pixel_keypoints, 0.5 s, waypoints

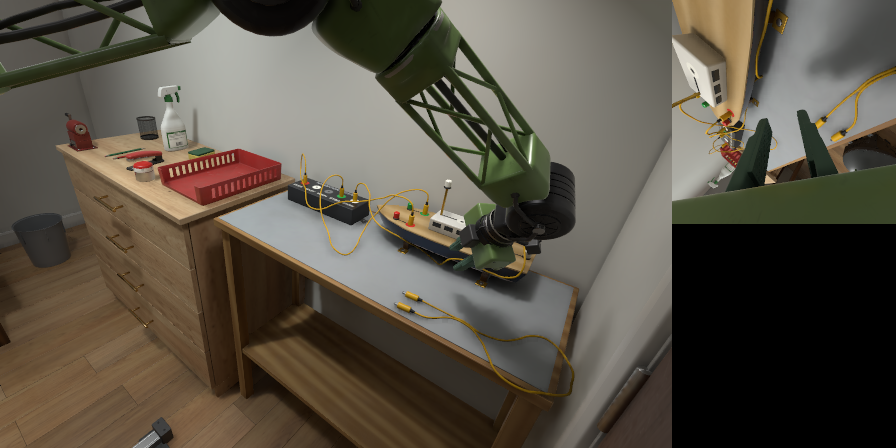R 252 73 717, -21 44 87, 4 90 -44, 34. Base. Camera 1345, 6 -88 -48

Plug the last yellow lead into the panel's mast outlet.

R640531505592556477590585454 B500500500
